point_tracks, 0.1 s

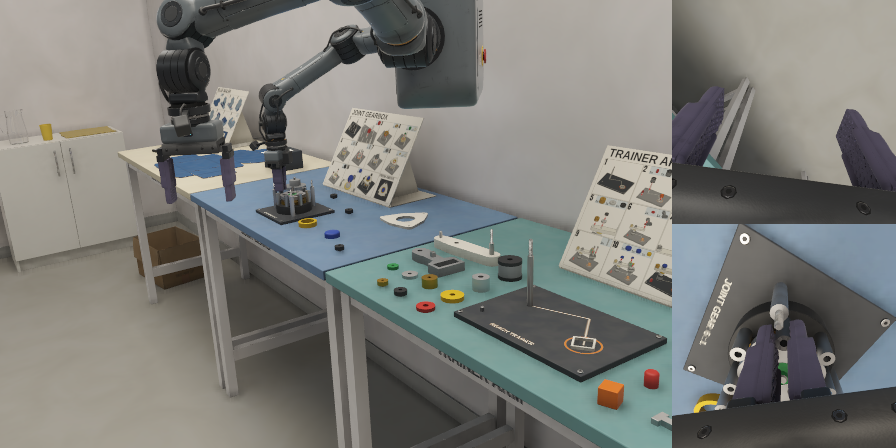R -178 -120 2176, 7 95 30, 34 -30 89, 13. L -232 -51 1161, 7 95 29, -99 3 14, 94. Base. Camera 601, -7 -95 -30
0: (275.8, 148.9, 2.141)
1: (277.4, 187.0, 2.162)
2: (281.6, 184.4, 2.191)
10: (190.2, 123.3, 1.125)
11: (167.8, 194.4, 1.168)
12: (231.9, 191.8, 1.153)
base: (0.000, 0.000, 0.000)

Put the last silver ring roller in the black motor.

0: (276.0, 150.6, 2.142)
1: (278.4, 188.1, 2.169)
2: (281.0, 186.5, 2.187)
10: (190.3, 123.5, 1.125)
11: (167.9, 194.5, 1.169)
12: (232.0, 191.9, 1.153)
